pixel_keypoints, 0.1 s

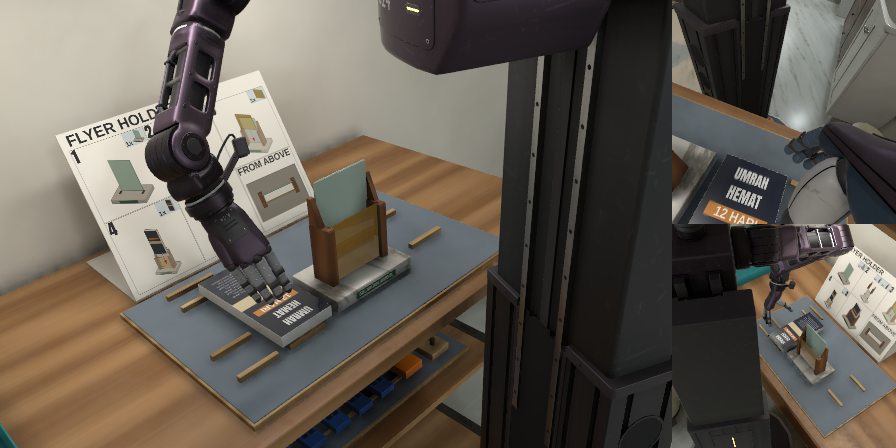R -102 59 929, 17 55 82, 60 60 -53, 81, tips 12 -10 103, 18 90 104, 3 90 105, -11 90 102, -23 86 87. Base. Camera 634, -8 -87 -49

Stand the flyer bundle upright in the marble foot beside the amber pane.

R401490502408528502446596502t500500500i500500500m500501500l499502498 B500500500
